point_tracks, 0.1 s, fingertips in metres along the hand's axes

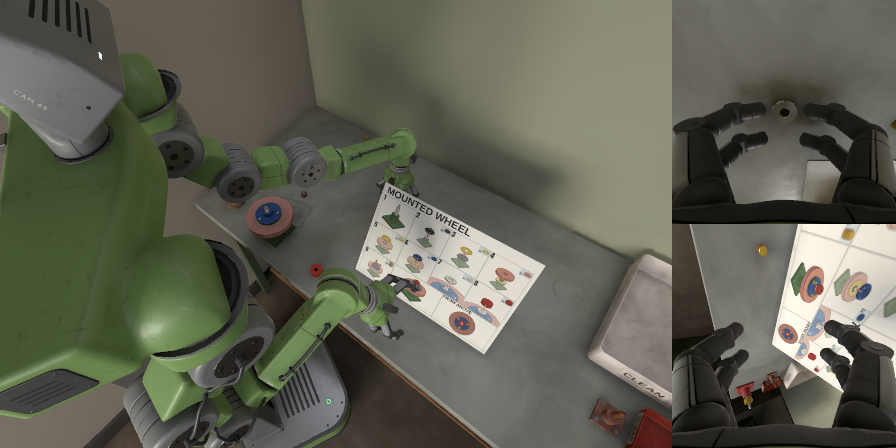R 152 200 878, 59 28 75, 33 -94 9, 90, tips 19 -53 146, 18 53 146, -18 53 147, -18 -53 147. L 206 -86 1246, 9 56 82, 76 50 -42, 36, tips 19 26 131, 18 -26 131, -18 -26 131, -18 26 130. Base. Camera 1017, -8 -56 -82
0: (372.7, 300.8, 0.788)
1: (391.5, 329.3, 0.873)
2: (405.8, 284.8, 0.884)
3 thumb: (0.019, -0.053, 0.146)
4 index: (0.018, 0.053, 0.146)
5 middle: (-0.018, 0.053, 0.147)
6 ring: (-0.018, -0.053, 0.147)
10: (398.1, 173.5, 1.147)
11: (403.1, 201.3, 1.234)
12: (389.5, 193.6, 1.257)
13 thumb: (0.019, 0.026, 0.131)
14 index: (0.018, -0.026, 0.131)
15 middle: (-0.018, -0.026, 0.131)
16 ring: (-0.018, 0.026, 0.130)
base: (0.000, 0.000, 0.000)

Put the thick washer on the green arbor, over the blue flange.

0: (372.7, 300.8, 0.788)
1: (391.6, 329.3, 0.873)
2: (405.9, 284.8, 0.884)
4 index: (0.018, 0.054, 0.146)
5 middle: (-0.018, 0.054, 0.146)
10: (398.1, 174.2, 1.149)
11: (403.1, 202.0, 1.236)
12: (389.4, 194.2, 1.260)
16 ring: (-0.018, 0.025, 0.130)
